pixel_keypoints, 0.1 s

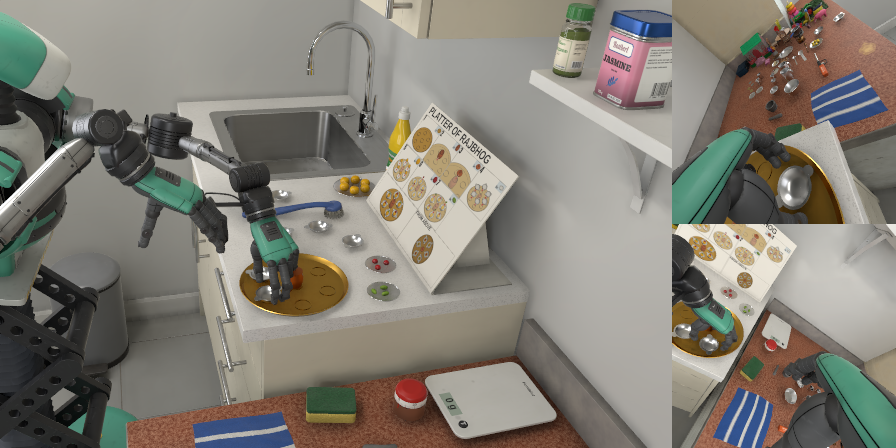R -244 25 1064, -6 87 50, 99 -3 17, 96, tips 15 -12 123, 21 106 124, 4 106 125, -13 107 122, -28 104 102. L -134 126 1341, -5 86 51, -56 -45 70, 61, tips 15 -8 124, 24 -84 126, 7 -84 126, -10 -40 65, -22 -40 59. Base. Camera 813, 6 -87 -50

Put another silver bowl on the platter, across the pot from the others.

R342420500t500500500 L433495498422557499444589496t501500500i500499500m500498499r500500501l500500500 B500500500
